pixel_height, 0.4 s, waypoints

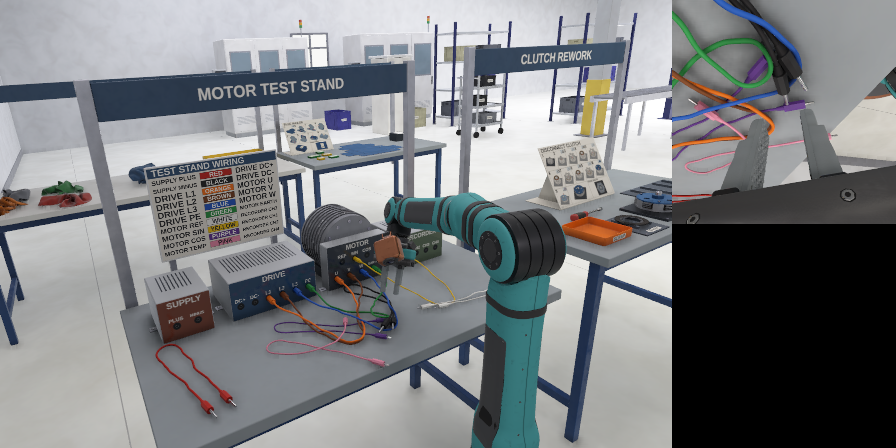R 123 626 1181, -20 90 -38, 89 1 -46, 29. Base. Camera 735, -2 33 94, 100 5 0

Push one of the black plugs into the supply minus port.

R392301077503463498500 B500500500
